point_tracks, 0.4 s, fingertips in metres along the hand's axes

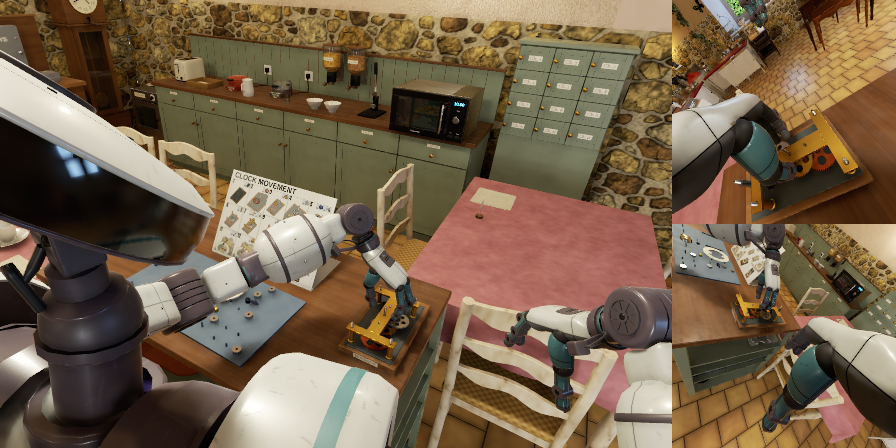R 364 261 744, -3 87 50, -21 -49 84, 119, tips 21 -14 152, 30 130 154, 6 130 155. L 129 218 1080, -3 85 52, -88 -27 40, 45, tips 21 -25 153, 33 -91 155, 9 -91 155. Base. Camera 837, 3 -86 -50
0: (555.4, 316.8, 0.684)
1: (561.3, 399.2, 0.685)
2: (513.3, 338.4, 0.802)
3 thumb: (0.021, -0.014, 0.152)
4 index: (0.030, 0.130, 0.154)
5 middle: (0.006, 0.130, 0.155)
10: (388.3, 269.5, 1.018)
11: (372.7, 301.4, 1.093)
12: (395.7, 310.0, 1.067)
13 thumb: (0.021, -0.025, 0.153)
14 index: (0.033, -0.091, 0.155)
15 middle: (0.009, -0.091, 0.155)
base: (0.000, 0.000, 0.000)

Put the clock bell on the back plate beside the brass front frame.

0: (555.1, 316.7, 0.684)
1: (561.1, 399.1, 0.685)
2: (513.2, 338.4, 0.802)
10: (361.4, 251.7, 1.004)
11: (343.9, 284.6, 1.082)
12: (374.2, 294.4, 1.051)
13 thumb: (0.021, -0.015, 0.153)
14 index: (0.033, -0.100, 0.155)
15 middle: (0.009, -0.101, 0.155)
